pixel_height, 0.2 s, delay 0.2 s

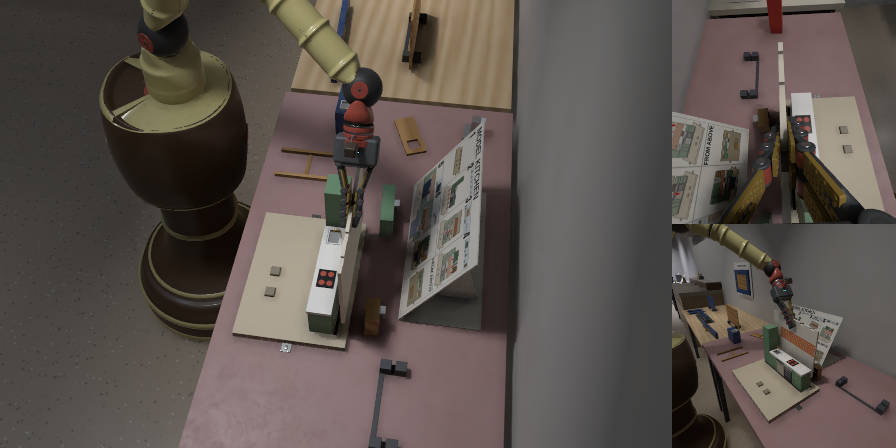R 2 1239 966, -10 82 -57, -99 0 17, 7. Base. Camera 1511, -2 79 61, 100 2 0

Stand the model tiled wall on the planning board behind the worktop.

R346223247501500500493
